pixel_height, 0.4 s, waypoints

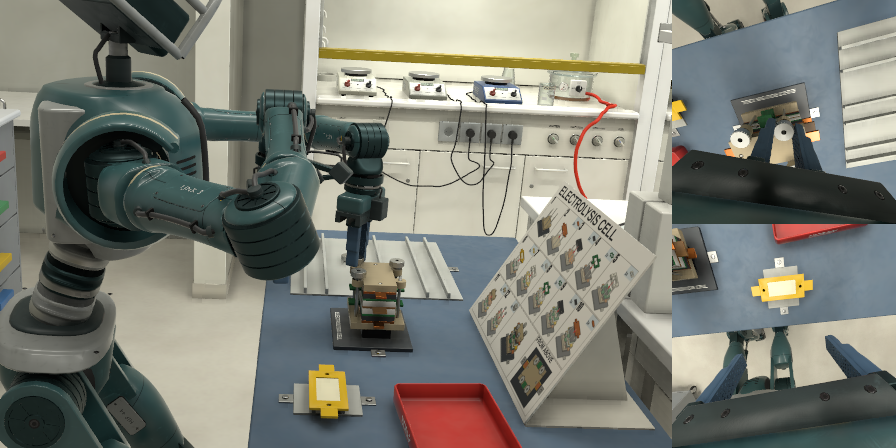R -62 402 1147, -1 100 0, 16 0 -99, 110. L 62 491 1439, -3 100 0, 41 1 91, 25. Base. Camera 619, 2 29 96, 100 -5 0

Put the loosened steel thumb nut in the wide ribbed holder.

R276259216500500500500 L358255129501397498475 B500500500
